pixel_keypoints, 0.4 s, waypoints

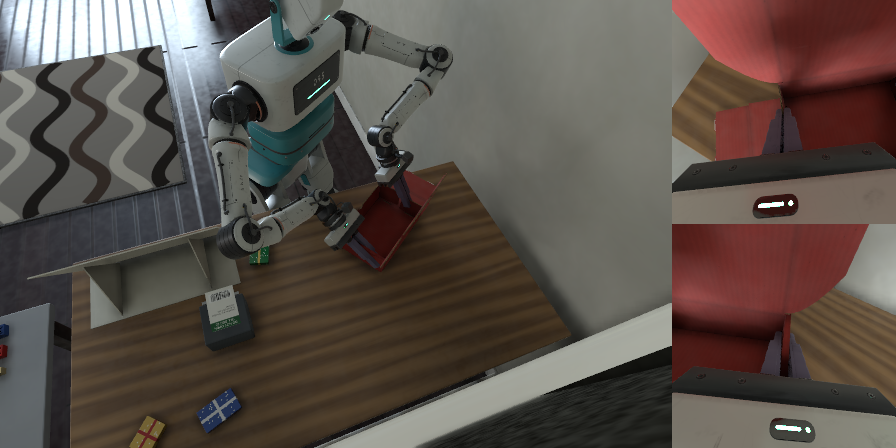R 124 115 1111, 70 70 18, -57 69 -45, 10. L 239 -72 1213, 42 72 55, -59 68 -43, 2. Base. Camera 1042, 3 -52 -85

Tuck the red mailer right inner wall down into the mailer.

R509522527540553524533569518 L558427505568471508571467504 B500500500
